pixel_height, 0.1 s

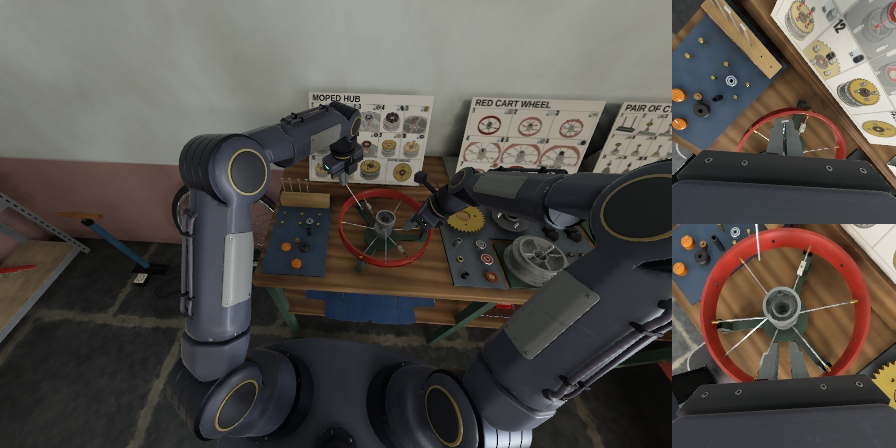R 216 552 430, -34 91 25, 62 1 79, 15. L 24 495 561, 5 98 20, 79 -16 59, 2. Base. Head 5 52. Camera 679, 0 79 62, 100 0 0

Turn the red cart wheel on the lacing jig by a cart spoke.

R404225105501494500500 L348183174486490493498 B500500500
